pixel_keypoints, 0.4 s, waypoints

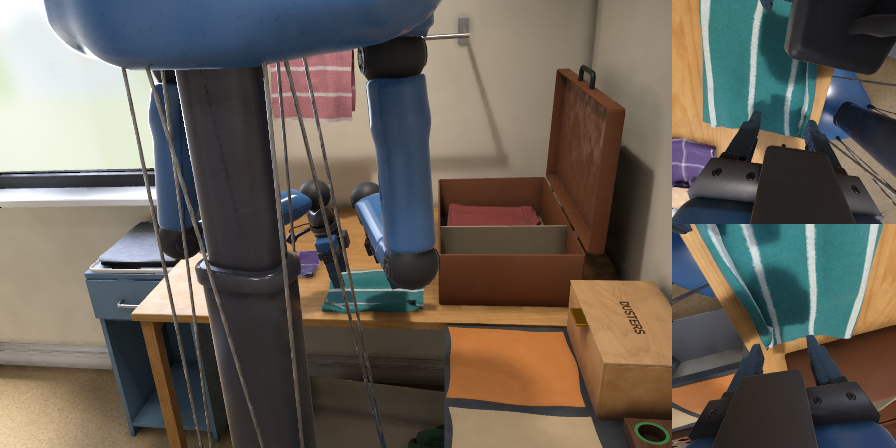R 151 126 1428, 35 83 43, 15 -50 85, 62. L 12 127 1450, 28 88 39, -16 45 -88, 63. Base. Camera 1516, -8 -92 -38

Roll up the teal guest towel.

R545499527560574523562542529 L493498523504574524509543528 B500500500
